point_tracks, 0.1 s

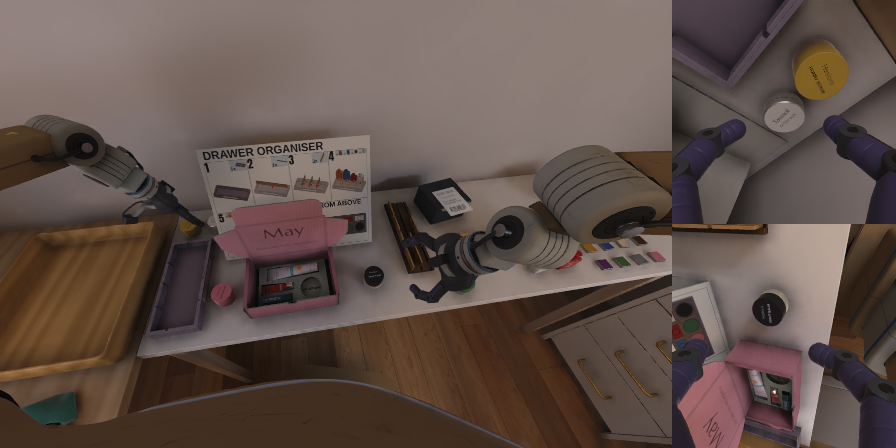R 156 101 496, -30 36 88, 8 93 -35, 76, tips 0 -66 146, 0 27 147. L -401 -21 681, 14 38 91, -81 -49 33, 59, tips 0 38 146, 0 -37 147. Base. Head 6 52. Camera 613, 0 -61 -79
0: (455.7, 259.3, 0.391)
1: (407.6, 250.0, 0.513)
2: (416.8, 297.7, 0.479)
3: (0.000, -0.066, 0.146)
4: (0.000, 0.027, 0.147)
10: (155.9, 194.6, 0.571)
11: (182.2, 208.9, 0.694)
12: (199.7, 222.6, 0.668)
13: (0.000, 0.038, 0.146)
14: (0.000, -0.037, 0.147)
base: (0.000, 0.000, 0.000)
head: (0.104, 0.906)

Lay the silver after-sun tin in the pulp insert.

0: (455.8, 259.3, 0.391)
1: (407.6, 249.9, 0.514)
2: (416.9, 297.6, 0.480)
4: (0.000, 0.026, 0.147)
10: (163.2, 188.1, 0.605)
11: (190.0, 202.9, 0.728)
12: (205.4, 215.7, 0.698)
13: (0.000, 0.039, 0.147)
14: (0.000, -0.038, 0.147)
head: (0.101, 0.906)
